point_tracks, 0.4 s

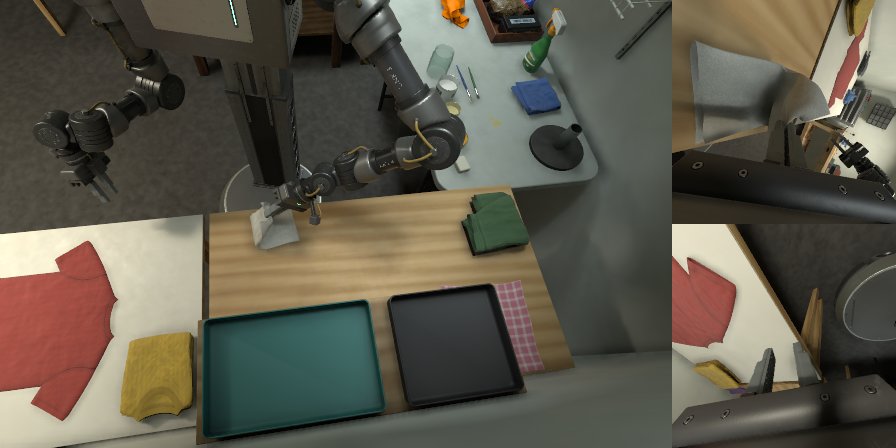R -643 -84 998, 15 70 70, 16 -72 68, 26. L -192 -31 1027, -78 42 46, -56 -15 -82, 3. Base. Camera 1831, 5 -38 -92
0: (79.4, 158.3, 0.914)
1: (102.4, 198.8, 0.982)
2: (112.1, 188.0, 1.014)
10: (299.2, 193.4, 0.972)
11: (266.0, 211.8, 1.018)
12: (271.5, 213.2, 1.036)
base: (0.000, 0.000, 0.000)

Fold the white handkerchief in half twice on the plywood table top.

0: (79.4, 158.4, 0.914)
1: (102.4, 198.9, 0.982)
2: (112.2, 188.1, 1.014)
10: (313.0, 195.5, 1.014)
11: (278.7, 212.4, 1.051)
12: (282.8, 213.8, 1.068)
